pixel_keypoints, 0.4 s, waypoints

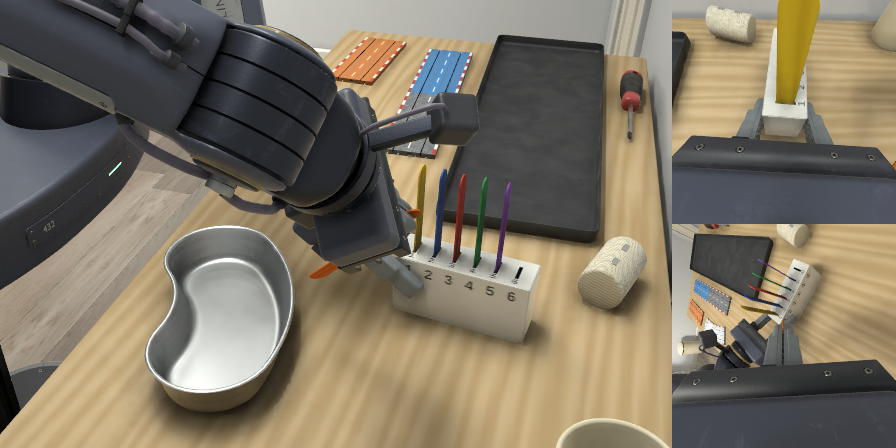R 48 -5 606, 40 25 88, 20 91 -35, 0. L 81 44 767, 75 66 1, -42 50 -76, 44. Camera 494, 0 -84 -54

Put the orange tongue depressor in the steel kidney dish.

R433441522506507512499551513 L489446500571588505588544495
